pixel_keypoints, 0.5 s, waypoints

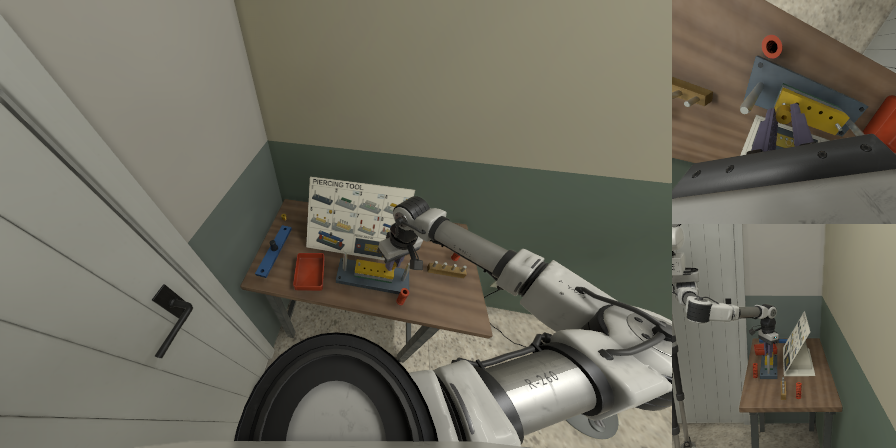R 174 123 699, 0 66 75, -91 31 -28, 20. Base. Head 0 49. Camera 712, 0 -66 -75

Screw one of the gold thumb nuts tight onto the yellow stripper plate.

R564523505558557500552560508
